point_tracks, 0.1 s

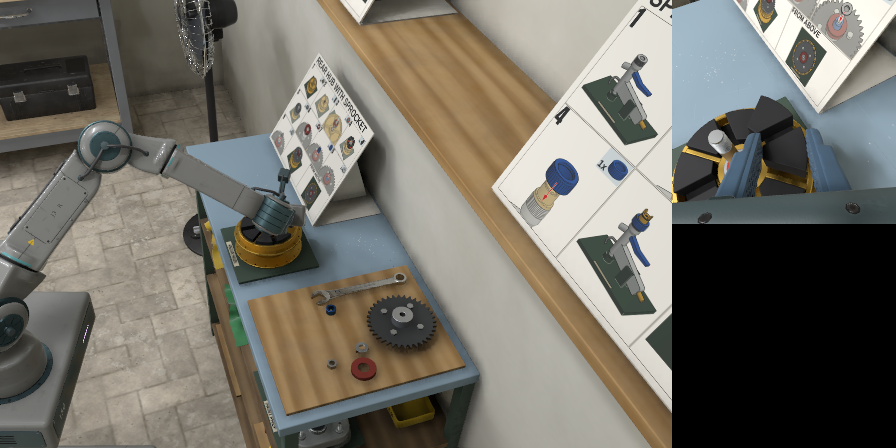R -119 -26 1705, 6 -3 100, 99 9 -6, 36. Base. Camera 2067, 4 -75 -66
0: (278.2, 213.0, 1.586)
1: (273.4, 211.2, 1.707)
2: (296.9, 213.3, 1.704)
base: (0.000, 0.000, 0.000)

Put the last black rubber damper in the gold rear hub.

0: (278.4, 213.9, 1.587)
1: (280.9, 212.6, 1.707)
2: (289.6, 213.3, 1.706)
